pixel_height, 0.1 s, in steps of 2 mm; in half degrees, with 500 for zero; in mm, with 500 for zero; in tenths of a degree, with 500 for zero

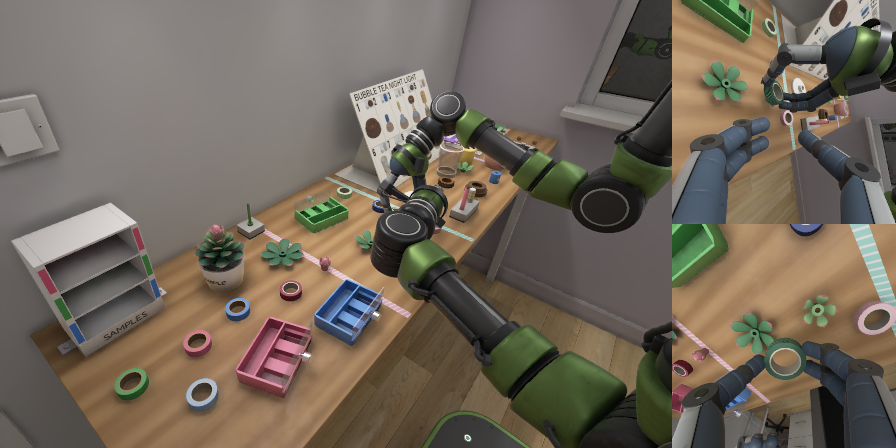R 166 464 720, -10 97 -22, 93 17 32, 38, tips 0 -28 145, 12 27 146, -12 28 146. L 183 410 625, 17 58 80, 60 -70 38, 31, tips 0 24 146, 12 -24 147, -12 -24 147. Base. Camera 1354, 2 58 82, 100 -4 0

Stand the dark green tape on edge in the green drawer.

R387190461486518504485t500509498i500492498m500492498 L394195478503488485500t500500500i500500500m500500500
